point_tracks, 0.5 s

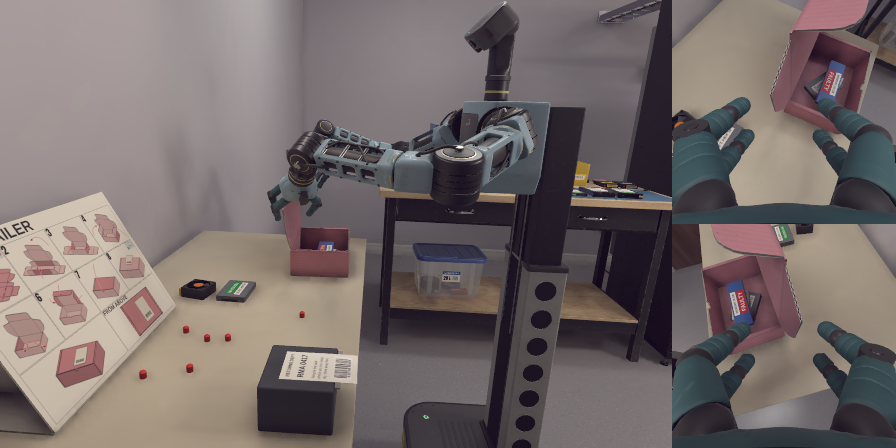R -96 -143 1517, -23 84 -49, -94 -6 34, 63, tips 19 -39 131, 19 40 131, -19 39 131, -19 -40 131. L -108 -39 1127, -22 49 84, 93 -14 33, 63, tips 19 40 131, 19 -40 131, -19 -40 131, -19 39 131. Base. Camera 464, 3 -97 -25
0: (315.1, 152.4, 1.575)
1: (317.7, 180.4, 1.503)
2: (294.8, 179.7, 1.531)
3: (0.019, -0.039, 0.131)
4: (0.019, 0.040, 0.131)
5: (-0.019, 0.039, 0.131)
6: (-0.019, -0.040, 0.131)
10: (299.0, 179.5, 1.026)
11: (307.4, 204.9, 1.141)
12: (275.0, 209.4, 1.113)
13: (0.019, 0.040, 0.131)
14: (0.019, -0.040, 0.131)
15: (-0.019, -0.040, 0.131)
16: (-0.019, 0.039, 0.131)
base: (0.000, 0.000, 0.000)

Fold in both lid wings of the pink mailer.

0: (314.6, 152.6, 1.577)
1: (316.1, 180.1, 1.502)
2: (293.8, 179.9, 1.535)
10: (299.0, 179.3, 1.027)
11: (307.5, 204.7, 1.142)
12: (275.0, 209.2, 1.114)
16: (-0.019, 0.040, 0.131)
